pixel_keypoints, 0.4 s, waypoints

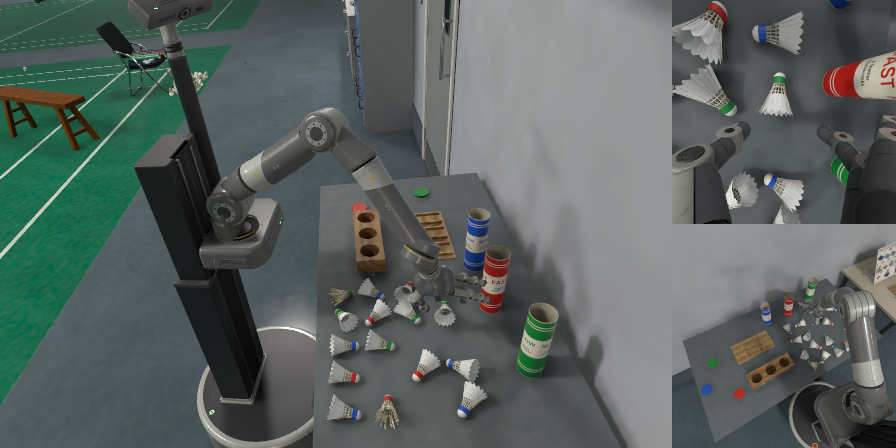R 326 238 1354, 38 61 69, 92 -27 -27, 91, tips 0 -58 176, 30 123 158, 0 56 178, -30 124 157. Base. Camera 1133, -9 -80 -59

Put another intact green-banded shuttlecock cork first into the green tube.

R601592510588622517627615514t500500500i500502498m500500500 B500500500
